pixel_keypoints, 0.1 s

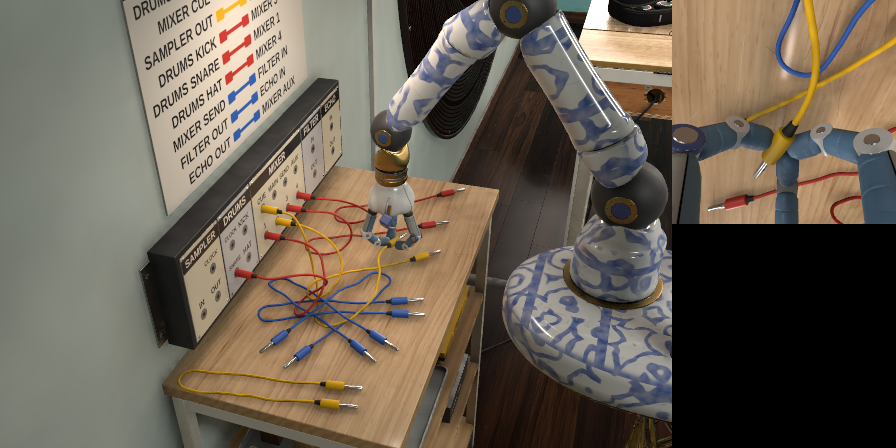R 109 41 1460, 4 83 56, -77 -33 55, 10, tips 0 -18 133, 8 7 130, -7 7 130. Base. Camera 896, -5 -83 -56

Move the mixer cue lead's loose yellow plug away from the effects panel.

R562461489565542490559535489t500505497i500497499m499497499 B500500500
